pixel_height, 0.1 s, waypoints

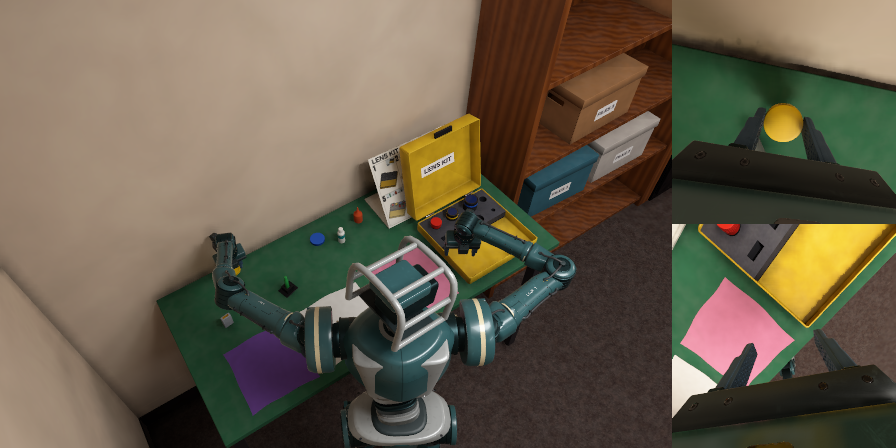R 320 1579 1166, 2 98 20, 100 0 -8, 80. L -508 1708 1229, -10 98 17, 87 0 49, 50. Base. Camera 1764, -5 77 64, 100 7 0

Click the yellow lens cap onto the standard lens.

R459251184500500500500 L242260129500501500490 B500500500
